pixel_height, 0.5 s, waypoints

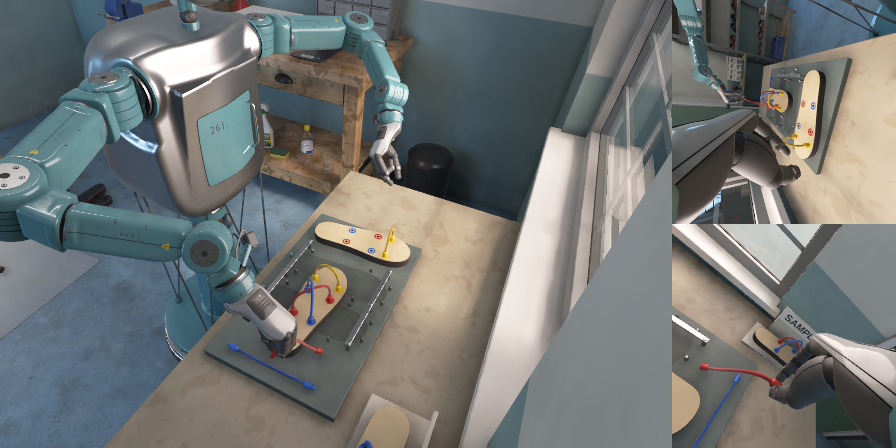R -80 644 415, 1 100 1, 82 0 -57, 1, tips 15 35 124, 16 58 126, 7 45 64. L 175 652 948, 46 82 -34, 65 -4 76, 9, tips 15 -30 124, 15 -64 126, 6 -44 75. Base. Camera 817, 2 65 76, 100 -3 0

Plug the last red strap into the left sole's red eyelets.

R280313248500500500499t501508498i501492498m500500500 L392176166t500501500i500500500m500500500 B500499500
